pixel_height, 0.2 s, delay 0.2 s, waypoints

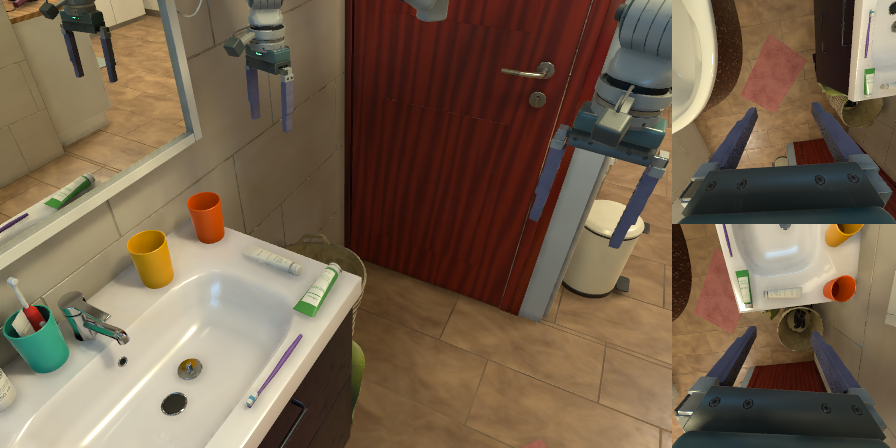R -131 438 870, -3 100 -8, -75 3 66, 80. L 283 367 452, -6 100 -4, -85 -3 53, 80. Camera 778, -1 63 78, 100 1 0

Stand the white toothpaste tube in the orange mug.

R271120337500505502472
